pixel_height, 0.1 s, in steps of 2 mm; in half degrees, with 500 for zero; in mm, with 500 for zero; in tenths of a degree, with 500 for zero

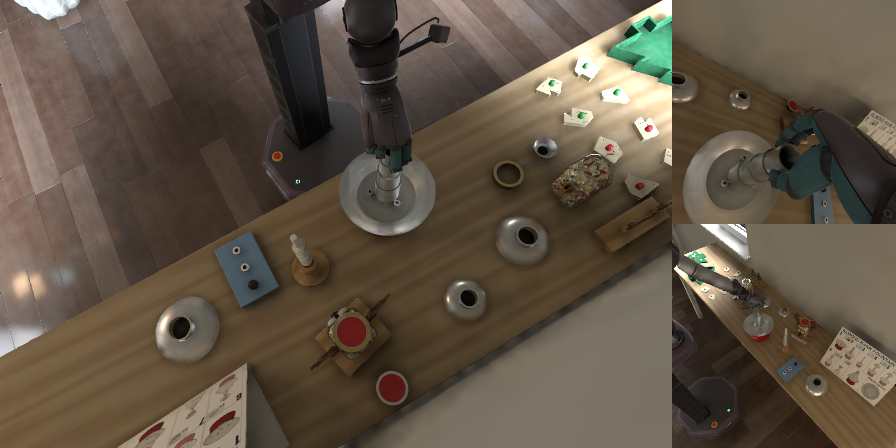R 59 649 362, 0 100 0, 23 0 -97, 28, tips 15 25 124, 24 67 125, 6 69 125, -10 43 56, -22 41 51. Base. Camera 1776, -6 94 33, 100 7 0

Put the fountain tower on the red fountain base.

R391154558500500500485t501520494i498490497m500489496r500499500l500500500
